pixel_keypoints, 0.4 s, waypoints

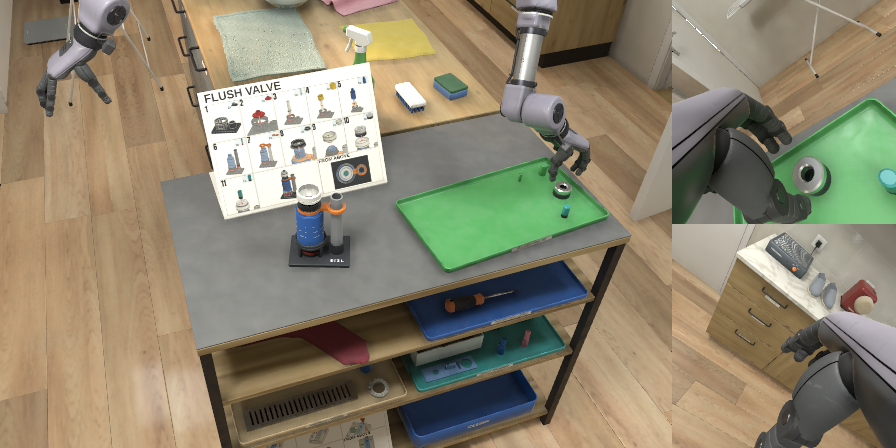R -544 -254 1380, 0 73 69, -95 22 -23, 96, tips 15 -12 123, 26 105 124, 5 106 125, -16 106 122, -40 102 103. L 555 -124 1584, 0 72 69, -91 29 -30, 55, tips 15 -12 125, 24 -82 126, 5 -82 125, -11 -40 66, -27 -38 59. Base. Camera 1916, 0 -73 -68

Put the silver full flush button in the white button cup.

R226242500t500500500i500500500r500500500 L737376513714441513737430511t500497500i500502500m500502500r500500500l500500500 B500500500
